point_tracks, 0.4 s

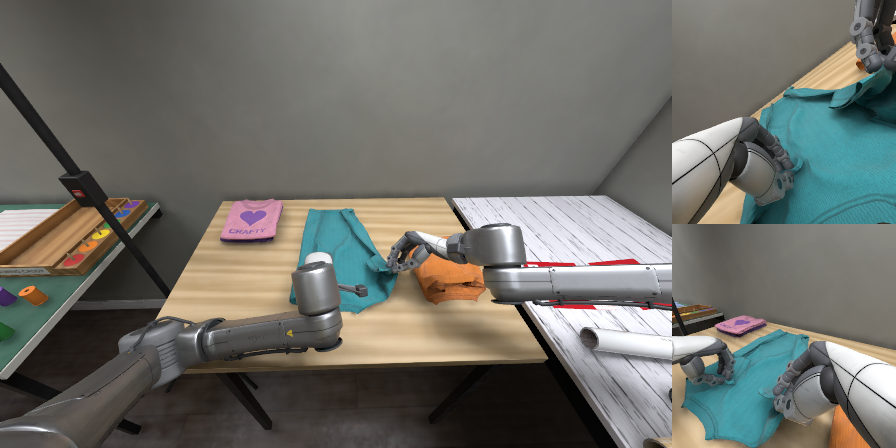R 148 108 612, -56 70 44, -28 -66 70, 0, tips 18 46 133, 25 60 135, 7 59 134, -11 55 131. L -30 158 649, -1 65 76, 8 76 -65, 1, tips 18 -46 131, 24 -62 134, 6 -64 134, -11 -64 132. Base. Camera 561, 0 -76 -65
0: (428.3, 233.3, 0.560)
1: (395.5, 269.1, 0.605)
2: (391.9, 262.9, 0.619)
3: (0.018, 0.046, 0.133)
4: (0.025, 0.060, 0.135)
5: (0.007, 0.059, 0.134)
6: (-0.011, 0.055, 0.131)
10: (322.6, 257.7, 0.558)
11: (323.9, 285.7, 0.642)
12: (323.5, 278.6, 0.656)
13: (0.018, -0.046, 0.131)
14: (0.024, -0.062, 0.134)
15: (0.006, -0.064, 0.134)
16: (-0.011, -0.064, 0.132)
base: (0.000, 0.000, 0.000)

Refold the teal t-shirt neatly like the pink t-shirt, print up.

3: (0.019, 0.059, 0.128)
4: (0.023, 0.051, 0.132)
5: (0.006, 0.056, 0.133)
6: (-0.011, 0.056, 0.131)
10: (322.7, 257.3, 0.560)
11: (324.0, 285.2, 0.644)
12: (323.6, 278.4, 0.657)
13: (0.018, -0.053, 0.129)
14: (0.023, -0.056, 0.132)
15: (0.006, -0.060, 0.133)
16: (-0.011, -0.060, 0.132)
